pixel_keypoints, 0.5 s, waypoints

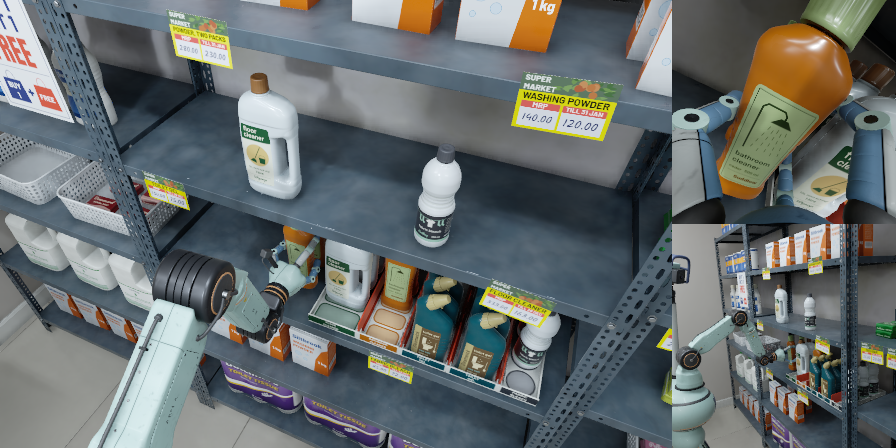R -78 63 1257, 39 -64 66, 92 28 -28, 91, tips 0 -56 147, 43 29 147, -45 29 147. Base. Camera 1071, 0 -72 -69

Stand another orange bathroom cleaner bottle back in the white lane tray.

R461609439464547442500564445t500532495i488479497m514480497 B500500500
